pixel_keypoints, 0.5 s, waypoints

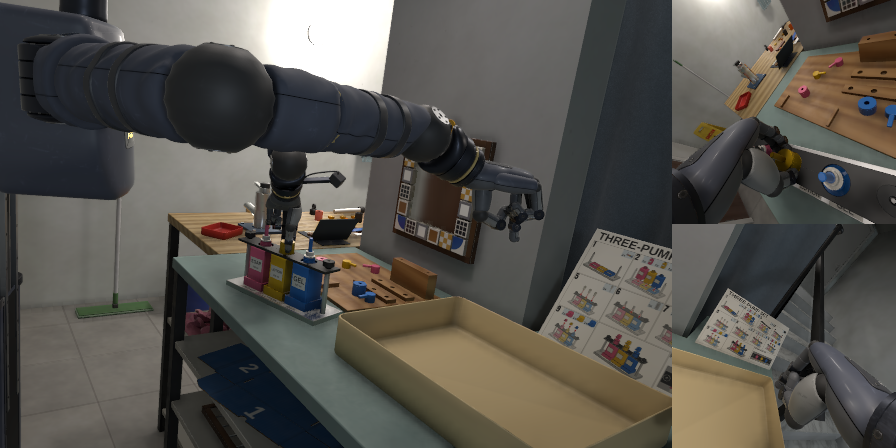R 261 16 797, 30 90 33, 92 -36 15, 0, tips 21 44 80, 18 47 124, 6 44 75, -10 40 66, -22 39 60. L -107 45 1207, -12 97 22, 6 23 -97, 24, tips 17 -27 124, 23 -66 125, 6 -67 124, -10 -40 62, -21 -39 56. Base. Camera 456, 12 -97 -22

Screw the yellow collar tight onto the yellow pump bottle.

R661402502671519502683512502t500500500i500501501m500500500r500500500l500499500 L456455503446534513454533492t501474491i498514496m500513496r500499494l500499496 B500500500
